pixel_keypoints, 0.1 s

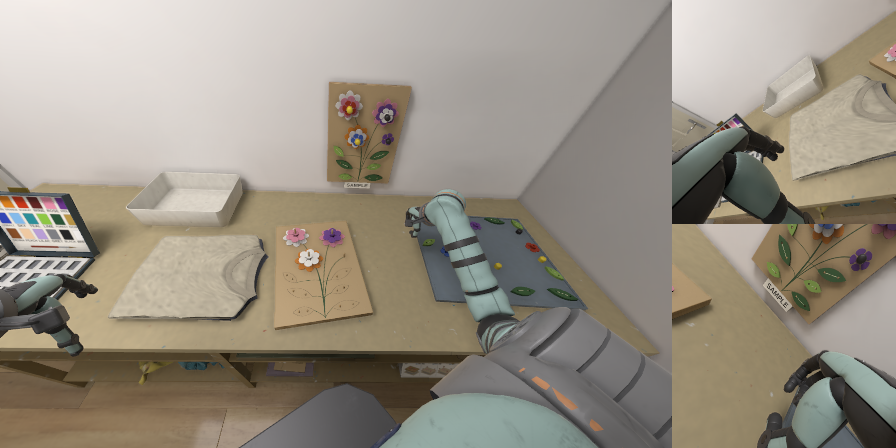R 238 18 727, -5 71 71, -3 -71 71, 16, tips 14 19 90, 14 60 91, 5 36 62. L -384 140 337, -4 71 70, 50 62 -60, 81, tips 13 10 103, 18 -89 104, 3 -90 105. Base. Head -30 40. Camera 607, 5 -71 -70

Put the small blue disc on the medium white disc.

R600468500588515505586506495t500500500i500500500m500500500 L167570500239685500252597500 B500500500
